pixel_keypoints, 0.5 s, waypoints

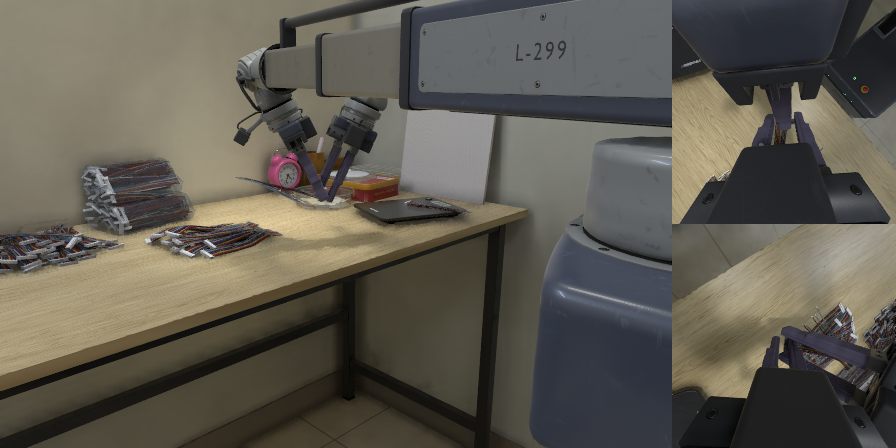R -20 -57 1020, -41 90 16, -90 -37 -24, 12. L -28 -58 1019, 43 86 28, 15 24 -96, 29. Camera 1040, 0 -97 -25

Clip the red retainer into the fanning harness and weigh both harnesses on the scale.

R516363500495456499482448501 L454363501484453514483449487
